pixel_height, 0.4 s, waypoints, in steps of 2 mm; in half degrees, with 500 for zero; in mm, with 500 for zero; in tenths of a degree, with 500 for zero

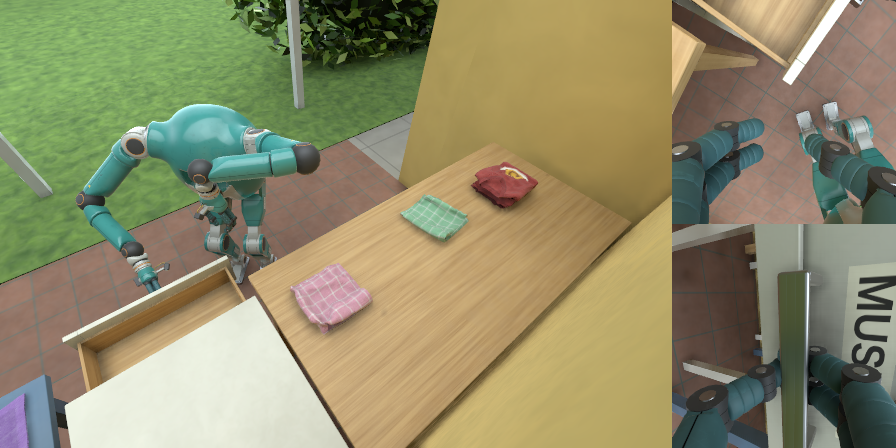R -620 1105 537, 57 45 -69, 28 -90 -34, 0, tips 0 -2 142, 12 3 143, -12 3 142. L -372 834 696, 0 100 -1, -92 0 38, 32, tips 0 25 145, 12 -24 146, -12 -24 146. Base. Camera 1763, 2 76 65, 100 -2 0

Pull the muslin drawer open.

R161299332499499499500t500523484i500485493m500486493 L221223465500500500499t500500500i500500500m500500500 B500500500
